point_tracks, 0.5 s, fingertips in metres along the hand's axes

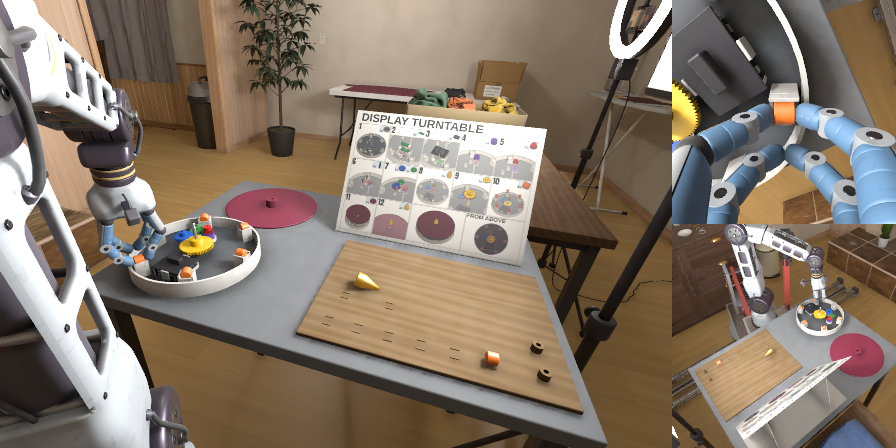R -372 48 621, -13 81 57, -75 29 -59, 14, tips 19 -14 147, 18 16 147, -18 7 147, -18 -7 147. Base. Camera 1168, 5 -88 -48
0: (119.2, 193.4, 0.552)
1: (144.4, 245.9, 0.631)
2: (124.2, 252.1, 0.611)
3 thumb: (0.019, -0.014, 0.147)
4 index: (0.018, 0.016, 0.147)
5 middle: (-0.018, 0.007, 0.147)
6 ring: (-0.018, -0.007, 0.147)
base: (0.000, 0.000, 0.000)

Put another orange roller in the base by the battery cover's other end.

0: (117.7, 181.7, 0.541)
1: (147.8, 235.3, 0.624)
2: (118.3, 243.9, 0.596)
3 thumb: (0.019, -0.023, 0.146)
4 index: (0.018, 0.025, 0.146)
5 middle: (-0.018, 0.019, 0.147)
6 ring: (-0.018, -0.019, 0.147)
